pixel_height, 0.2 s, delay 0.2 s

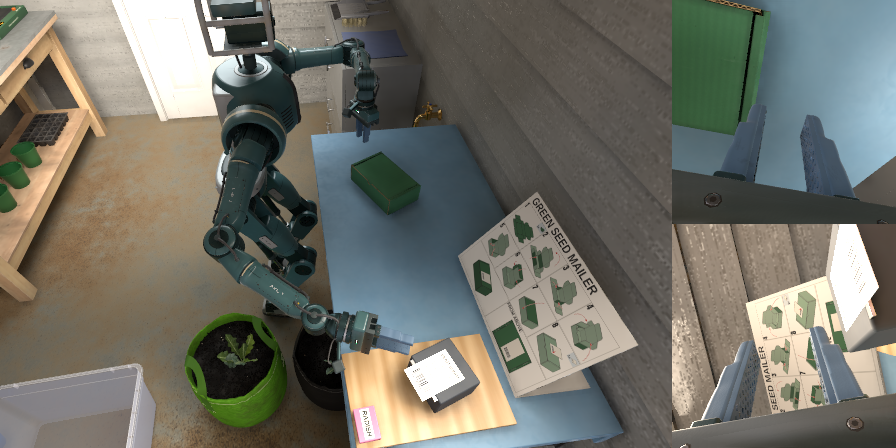R 152 816 353, 96 4 -27, -4 100 1, 40. L 91 828 1123, 0 100 -1, -54 0 84, 28. Base. Camera 975, 0 76 65, 100 0 0

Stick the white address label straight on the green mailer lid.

R397362157501505501500 L362135147 B500500500
